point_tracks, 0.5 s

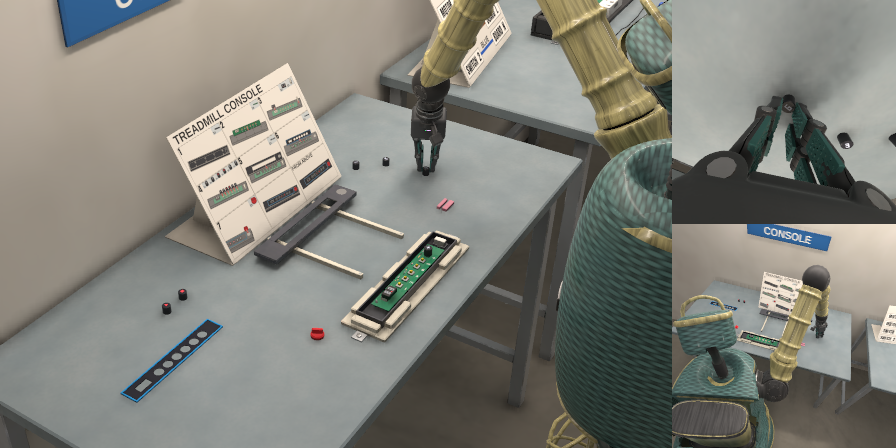R 221 -156 2220, 3 69 72, -99 -6 10, 16. Base. Camera 1171, 0 -82 -57
0: (427.8, 120.8, 2.133)
1: (433.2, 159.3, 2.218)
2: (418.2, 158.5, 2.222)
base: (0.000, 0.000, 0.000)

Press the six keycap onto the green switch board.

0: (428.1, 117.1, 2.125)
1: (430.0, 155.6, 2.211)
2: (421.8, 155.2, 2.213)
